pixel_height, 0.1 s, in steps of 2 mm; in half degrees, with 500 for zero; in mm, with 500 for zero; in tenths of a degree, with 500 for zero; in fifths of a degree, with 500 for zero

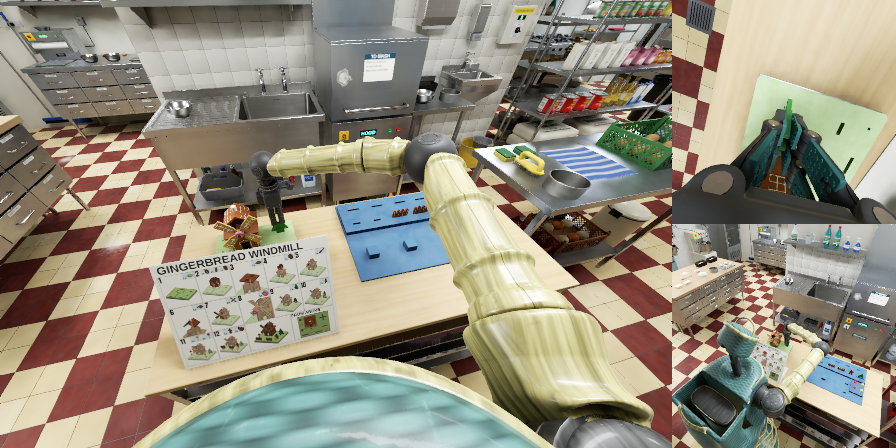R -223 630 653, 1 100 -1, 32 -1 -95, 6. Base. Head -8 45. Camera 1566, 0 71 70, 100 0 0

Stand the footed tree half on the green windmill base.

R277220462500500500494 E500500
